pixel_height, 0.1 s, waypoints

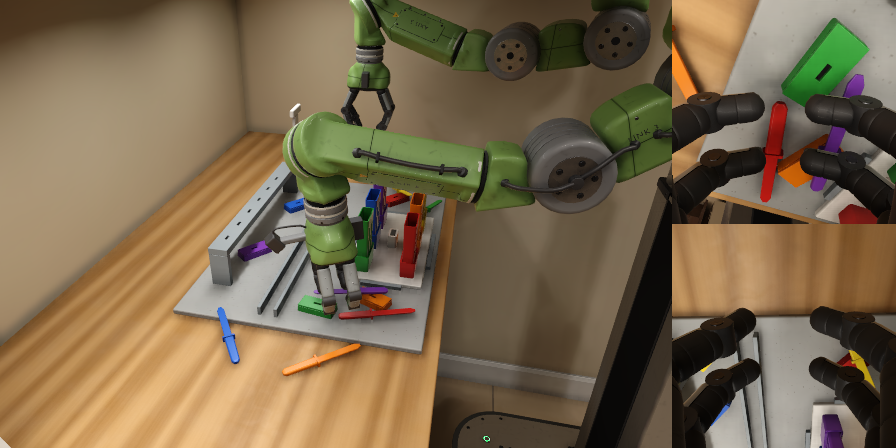R 72 409 1185, 0 100 0, 97 0 -24, 32, tips 18 -24 147, 18 24 146, -18 24 147, -18 -24 147. L -1 502 660, 9 100 4, -20 -2 98, 21, tips 18 19 131, 18 -19 131, -18 -18 131, -18 18 131. Base. Camera 549, 0 49 87, 100 0 0

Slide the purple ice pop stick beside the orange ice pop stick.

R367126139500500500501t500500500i500500500m500500500r500500500 L332283050497511513499t500499500i500500500m500501500r500500500 B499500500
